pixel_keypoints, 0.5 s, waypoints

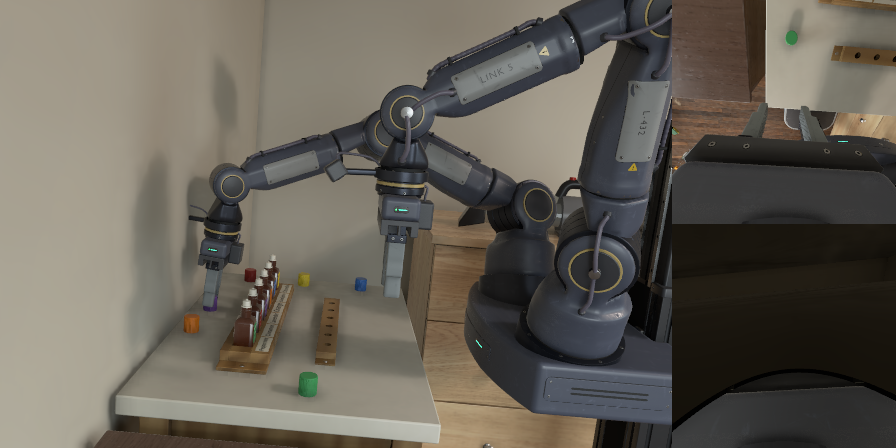R -240 140 1173, -19 97 17, 2 -17 99, 24. L 73 78 821, -8 98 17, 3 -17 98, 46. Base. Camera 383, 8 -98 -17

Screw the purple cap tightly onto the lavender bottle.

R389449487382546488377539476 B500500500
